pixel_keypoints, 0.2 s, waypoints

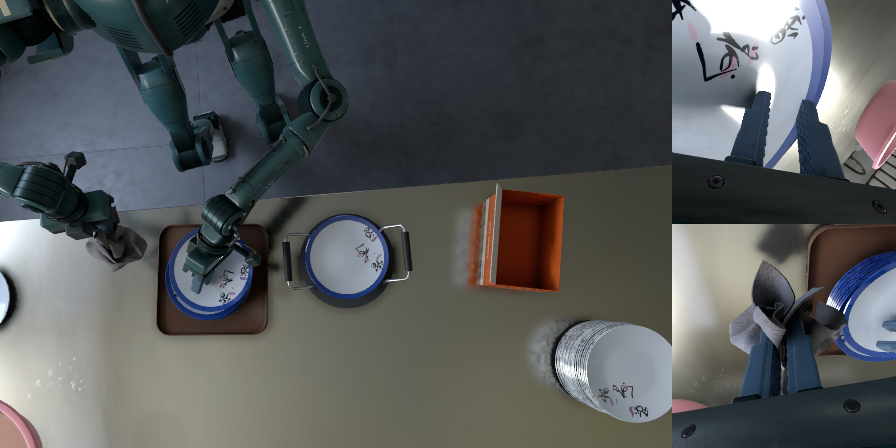R -448 7 1009, 4 30 95, 98 -21 3, 7. L -286 125 1111, -36 68 64, -40 51 -76, 22. Base. Camera 2000, -2 -13 -99

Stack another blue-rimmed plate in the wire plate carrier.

R236474500262506500273503500 L382522505363587504377568508 B500500500
